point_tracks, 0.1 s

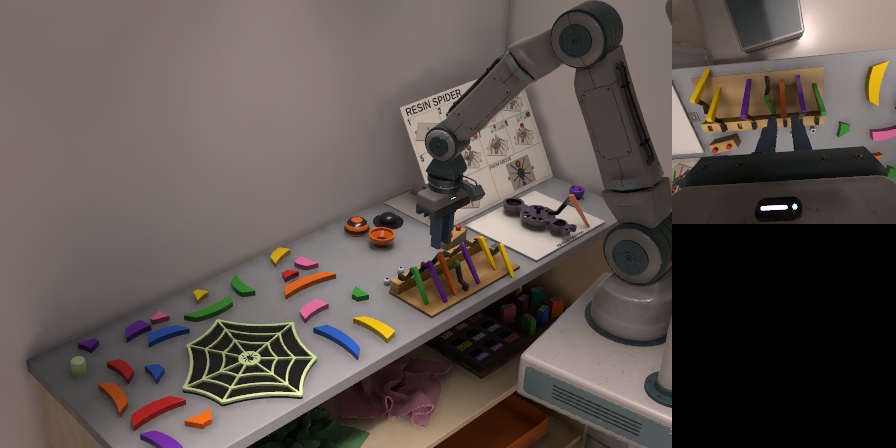R 214 32 1932, 0 87 49, -74 33 -59, 20. Base. Camera 1108, 0 -87 -50
0: (443.5, 186.5, 1.873)
1: (446.5, 235.6, 1.944)
2: (433.3, 242.2, 1.921)
base: (0.000, 0.000, 0.000)

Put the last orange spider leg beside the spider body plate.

0: (443.7, 191.5, 1.877)
1: (446.7, 240.0, 1.949)
2: (433.5, 246.7, 1.926)
